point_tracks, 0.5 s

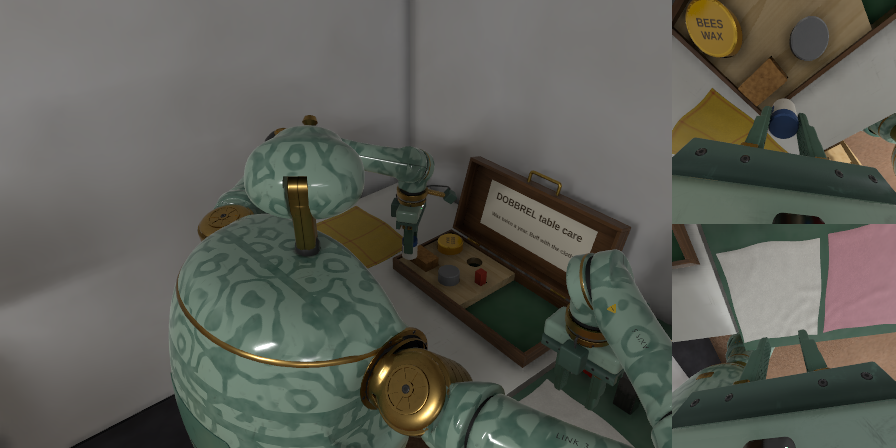R 359 248 861, 8 83 55, 63 39 -67, 40. L 177 46 1372, 5 83 55, -32 53 -78, 35. Base. Camera 923, -7 -83 -56
0: (588.7, 330.7, 0.795)
1: (557.7, 377.9, 0.881)
2: (594.3, 401.3, 0.840)
10: (410.9, 199.3, 1.306)
11: (407.0, 249.1, 1.351)
12: (412.1, 236.2, 1.393)
base: (0.000, 0.000, 0.000)

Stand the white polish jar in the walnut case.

0: (588.7, 330.8, 0.794)
1: (557.6, 377.9, 0.881)
2: (594.1, 401.4, 0.840)
10: (462.8, 193.2, 1.312)
11: (456.3, 241.2, 1.363)
12: (462.7, 231.3, 1.395)
